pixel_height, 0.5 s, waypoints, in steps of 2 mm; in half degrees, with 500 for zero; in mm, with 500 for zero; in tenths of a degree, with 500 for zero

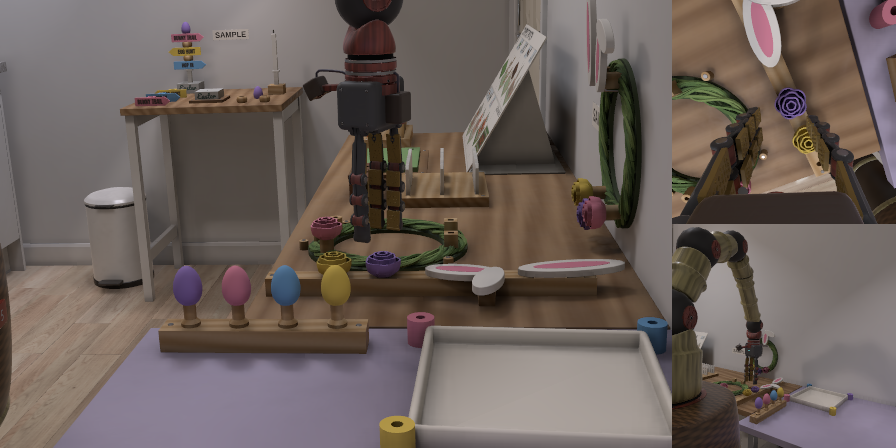R 35 303 1102, -1 100 0, -48 0 -88, 54. Base. Camera 1196, -1 27 96, 100 4 0

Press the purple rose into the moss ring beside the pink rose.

R380228442500504499500 B500500500
